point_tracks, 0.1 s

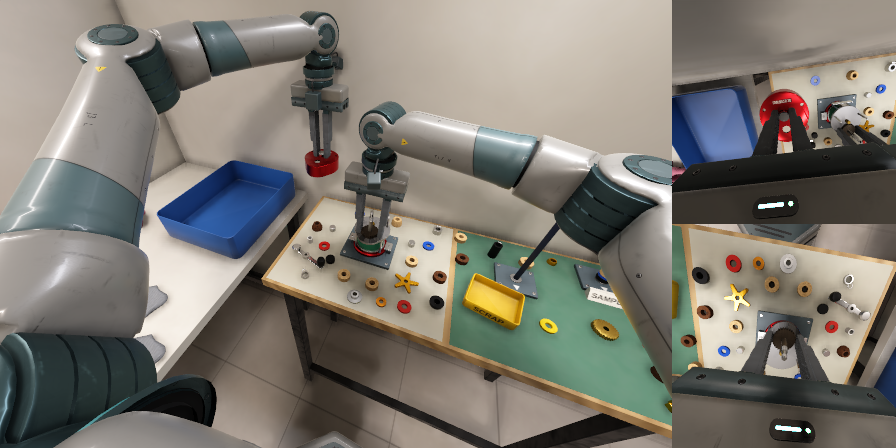R 85 13 640, 0 74 68, -93 -25 27, 43. L -38 -196 696, 0 74 68, 93 25 -27, 19. Base. Camera 1319, 0 -74 -68
0: (374.3, 188.3, 0.558)
1: (381.4, 231.4, 0.631)
2: (357.2, 224.9, 0.648)
10: (319.1, 104.4, 0.615)
11: (327.6, 152.0, 0.691)
12: (314.6, 149.6, 0.702)
base: (0.000, 0.000, 0.000)

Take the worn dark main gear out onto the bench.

0: (376.2, 174.9, 0.536)
1: (381.4, 220.8, 0.610)
2: (360.2, 215.3, 0.624)
10: (319.3, 104.2, 0.614)
11: (324.5, 151.3, 0.693)
12: (317.8, 150.0, 0.698)
